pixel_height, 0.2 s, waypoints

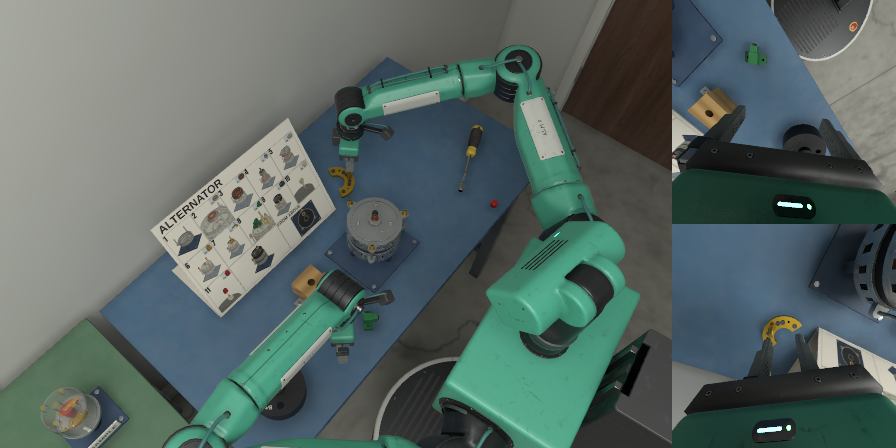R 15 1184 873, 0 100 -1, -11 -1 -99, 34. L -11 1154 399, 0 100 0, 4 0 -100, 110. Camera 1306, -2 87 50, 100 2 0

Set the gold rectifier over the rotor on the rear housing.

R348159099501497501500 L341331152500500500500
